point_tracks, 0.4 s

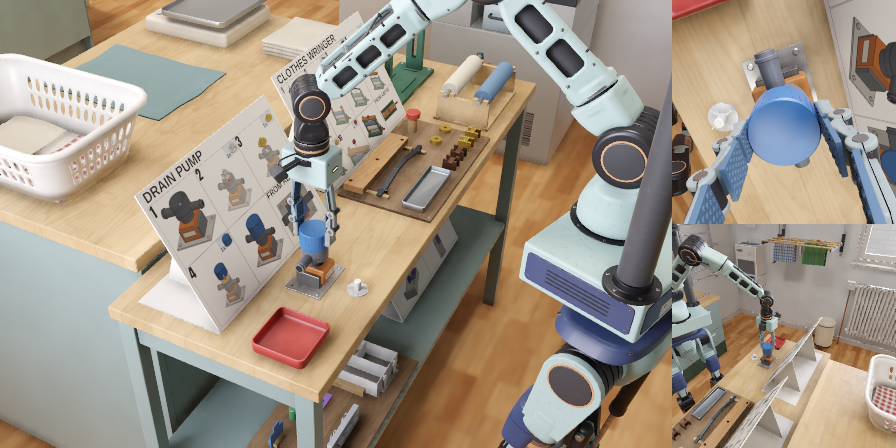R -41 10 1532, 1 80 60, -86 -30 41, 57. Camera 1051, 0 -80 -60
0: (311.8, 176.0, 1.460)
1: (330.6, 234.4, 1.516)
2: (296.5, 222.2, 1.548)

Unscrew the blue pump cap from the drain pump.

0: (311.8, 176.2, 1.459)
1: (330.1, 225.0, 1.540)
2: (296.4, 232.2, 1.522)
